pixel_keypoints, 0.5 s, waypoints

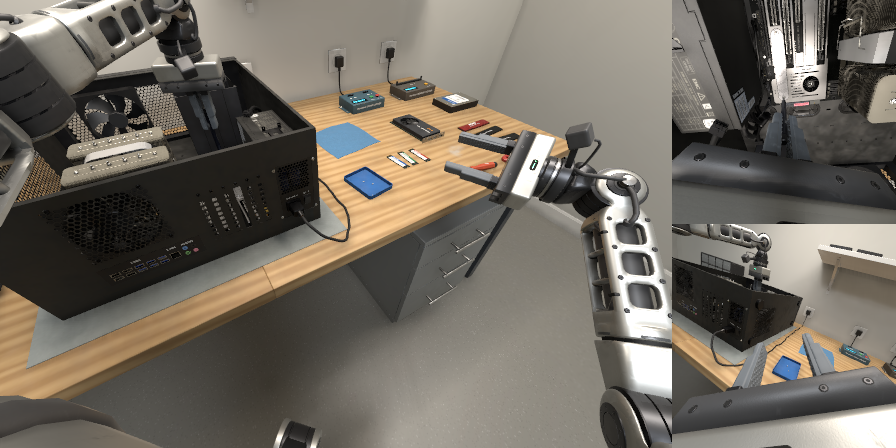R 213 -123 460, -83 -39 39, 47 -87 14, 50. L -273 -219 573, -1 66 75, -98 14 -13, 8. Camera 409, 0 -70 -71

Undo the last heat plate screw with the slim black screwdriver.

R699426502613418501629368502 L353256510373351500378344516
